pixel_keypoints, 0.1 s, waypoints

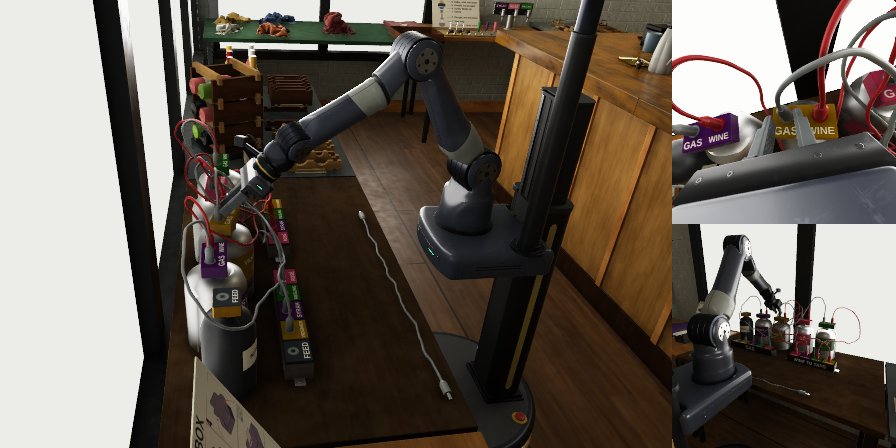R -256 -40 1318, -73 64 22, -18 -50 85, 28. Base. Camera 891, 6 -87 -49

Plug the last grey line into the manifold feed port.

R476403497445468491445460495 B500500500
